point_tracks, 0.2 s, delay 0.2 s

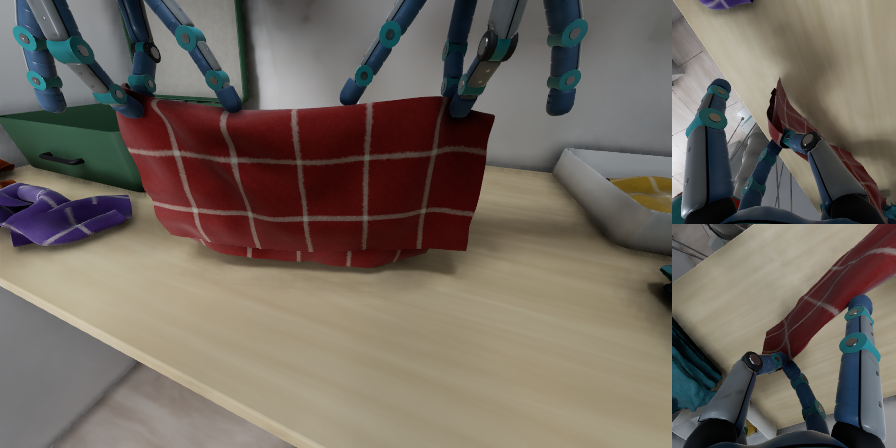R 96 -96 188, 0 83 56, 6 -56 83, 0, tips 0 -5 122, 85 0 117, 0 7 121, -75 0 122. L -165 -103 201, 0 83 56, 5 -56 82, 0, tips 0 2 123, 76 0 122, 0 -10 122, -78 0 121. Base. Head 4 34. Camera 1014, 0 -83 -56
0: (526.6, -167.1, 0.121)
1: (462.9, 101.5, 0.180)
2: (453.5, 98.0, 0.196)
3: (0.000, -0.005, 0.122)
4: (0.085, 0.000, 0.117)
5: (0.000, 0.007, 0.121)
6: (-0.075, 0.000, 0.122)
10: (36.2, -142.4, 0.133)
11: (145.7, 97.9, 0.209)
12: (128.3, 101.3, 0.192)
13: (0.000, 0.002, 0.123)
14: (0.076, 0.000, 0.122)
15: (0.000, -0.010, 0.122)
16: (-0.078, 0.000, 0.121)
base: (0.000, 0.000, 0.000)
head: (0.071, 0.595)

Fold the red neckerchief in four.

0: (571.8, -247.0, 0.097)
1: (481.2, 92.5, 0.156)
2: (469.2, 89.4, 0.172)
3: (0.000, 0.019, 0.101)
4: (0.086, 0.000, 0.117)
5: (0.000, -0.025, 0.091)
10: (-15.1, -199.7, 0.113)
11: (126.5, 88.8, 0.189)
12: (104.9, 91.7, 0.173)
13: (0.000, -0.025, 0.100)
15: (0.000, 0.026, 0.090)
head: (0.071, 0.593)
